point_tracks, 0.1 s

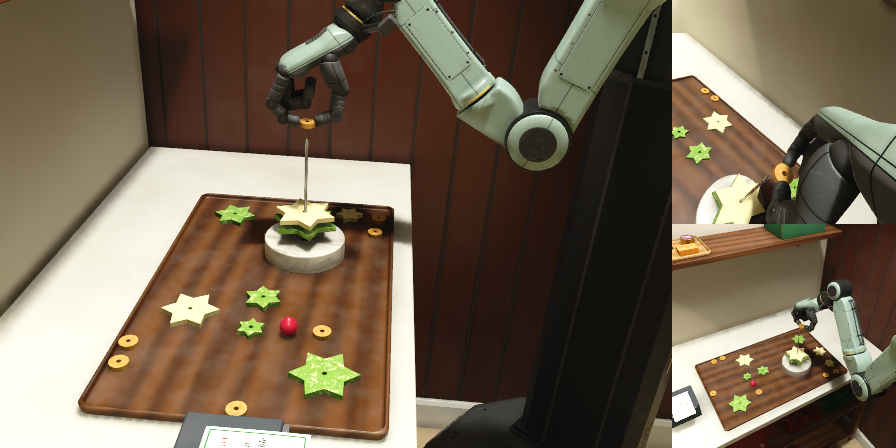R -48 -158 1112, -3 92 39, -100 0 -9, 10, tips 22 35 129, 24 75 130, 8 52 85, -14 49 75. Base. Camera 624, 4 -88 -47
0: (306.5, 50.6, 1.065)
1: (314.6, 125.8, 1.114)
2: (296.1, 125.6, 1.111)
3: (0.022, 0.035, 0.129)
4: (0.024, 0.075, 0.130)
5: (0.008, 0.052, 0.085)
6: (-0.014, 0.049, 0.075)
base: (0.000, 0.000, 0.000)

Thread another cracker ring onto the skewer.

0: (306.5, 54.7, 1.060)
1: (314.3, 130.0, 1.108)
2: (296.2, 129.9, 1.106)
4: (0.023, 0.074, 0.130)
